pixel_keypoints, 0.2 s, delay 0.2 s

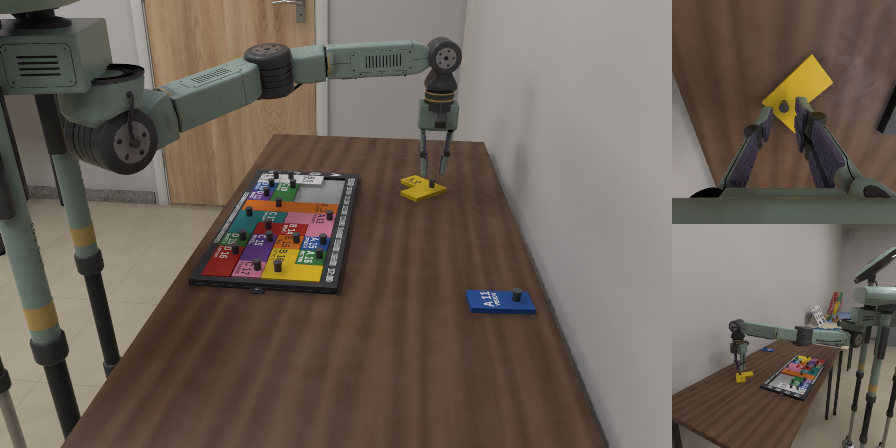R 222 -131 1297, -1 90 44, -100 -5 9, 28. Base. Camera 517, 1 -90 -44

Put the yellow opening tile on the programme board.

R600352508 B500500500
